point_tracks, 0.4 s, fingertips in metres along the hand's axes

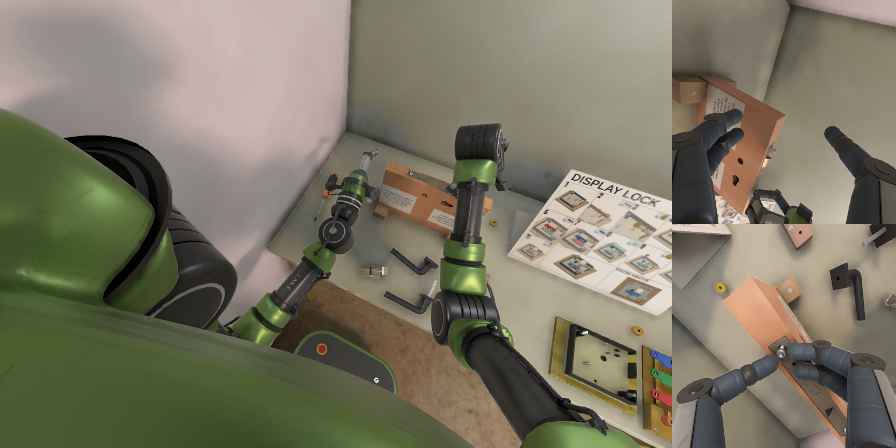R 350 -88 753, 5 47 88, -84 50 -22, 11, tips 0 -14 129, 12 12 131, -12 16 131. L 102 -141 754, 45 -49 75, -3 -85 -53, 90, tips 0 54 146, 12 -53 147, -12 -52 147. Base. Camera 825, 0 -48 -88
0: (481.3, 161.5, 0.647)
1: (467.1, 188.0, 0.756)
2: (458.6, 193.5, 0.750)
3 thumb: (0.000, -0.014, 0.129)
4 index: (0.012, 0.012, 0.131)
5 middle: (-0.012, 0.016, 0.131)
10: (354.7, 188.9, 0.665)
11: (373.2, 152.0, 0.725)
12: (371.4, 189.9, 0.784)
13 thumb: (0.000, 0.054, 0.146)
14 index: (0.012, -0.053, 0.147)
15 middle: (-0.012, -0.052, 0.147)
base: (0.000, 0.000, 0.000)

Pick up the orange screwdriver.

0: (482.0, 160.4, 0.644)
1: (468.4, 186.7, 0.754)
2: (458.5, 193.1, 0.746)
3 thumb: (0.000, -0.017, 0.129)
4 index: (0.012, 0.016, 0.131)
10: (354.8, 189.0, 0.664)
11: (373.3, 151.9, 0.725)
12: (371.4, 190.0, 0.783)
13 thumb: (0.000, 0.055, 0.146)
15 middle: (-0.012, -0.053, 0.147)
